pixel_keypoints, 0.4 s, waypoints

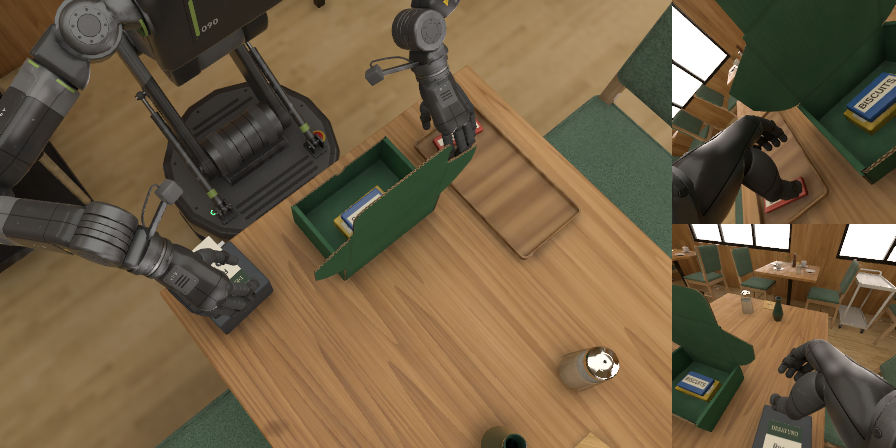R -147 75 962, 42 -2 91, 63 72 -28, 33, tips 15 23 124, 21 70 125, 4 71 125, -12 71 122, -27 73 109. L 194 -160 1180, 8 39 92, -51 -77 37, 62, tips 15 -8 125, 21 -85 125, 4 -85 125, -12 -85 122, -28 -88 109. Base. Camera 1891, -1 -35 -94

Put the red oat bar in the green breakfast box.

R356583500394550501416591500t500500501i500500500m500500500r500500500l500500500 L625304545611328542635376542t500501500i500501500m500499500r500500500l500500500 B500500500
